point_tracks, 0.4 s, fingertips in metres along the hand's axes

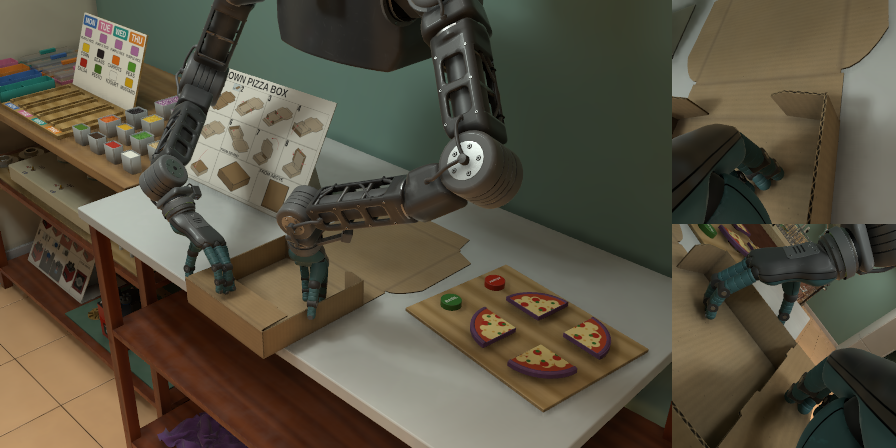R -248 112 1588, 0 98 17, 79 11 -60, 96, tips 17 -9 123, 21 105 124, 4 104 125, -13 105 121. L -40 156 1563, -4 99 16, -12 15 -98, 96, tips 16 8 124, 21 -104 125, 4 -104 126, -12 -105 121. Base. Camera 1793, 0 -87 -49
0: (206.0, 219.6, 1.567)
1: (187.1, 275.9, 1.623)
2: (228.6, 285.0, 1.553)
3 thumb: (0.017, -0.009, 0.123)
4 index: (0.021, 0.105, 0.124)
5 middle: (0.004, 0.104, 0.125)
6 ring: (-0.013, 0.105, 0.121)
10: (316.5, 242.9, 1.544)
11: (309.8, 312.3, 1.506)
12: (318.5, 297.1, 1.620)
13 thumb: (0.016, 0.008, 0.124)
14 index: (0.021, -0.104, 0.125)
15 middle: (0.004, -0.104, 0.126)
16 ring: (-0.012, -0.105, 0.121)
base: (0.000, 0.000, 0.000)

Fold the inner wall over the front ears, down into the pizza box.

0: (215.4, 221.6, 1.579)
1: (189.3, 276.5, 1.627)
2: (231.7, 288.3, 1.560)
3 thumb: (0.015, -0.006, 0.124)
4 index: (0.024, 0.111, 0.122)
10: (317.0, 246.0, 1.551)
11: (310.8, 314.9, 1.510)
12: (318.8, 301.1, 1.624)
13 thumb: (0.014, 0.006, 0.124)
15 middle: (0.000, -0.115, 0.125)
16 ring: (-0.012, -0.104, 0.122)
